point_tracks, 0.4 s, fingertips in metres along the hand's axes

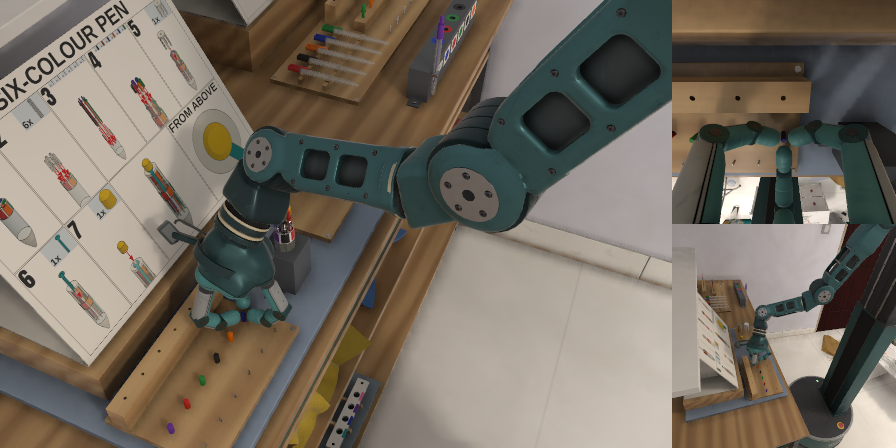R -119 119 890, -1 69 73, 81 -43 41, 12, tips 0 -14 137, 13 7 136, -13 7 136. Base. Camera 760, 0 -69 -73
0: (233.5, 254.3, 0.803)
1: (232.1, 320.8, 0.884)
2: (253.6, 308.8, 0.897)
3 thumb: (0.000, -0.014, 0.137)
4 index: (0.013, 0.007, 0.136)
5 middle: (-0.013, 0.007, 0.136)
base: (0.000, 0.000, 0.000)

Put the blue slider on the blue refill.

0: (233.7, 254.4, 0.803)
1: (236.4, 318.6, 0.886)
2: (249.7, 311.2, 0.894)
3 thumb: (0.000, -0.005, 0.137)
4 index: (0.007, 0.004, 0.136)
5 middle: (-0.007, 0.004, 0.136)
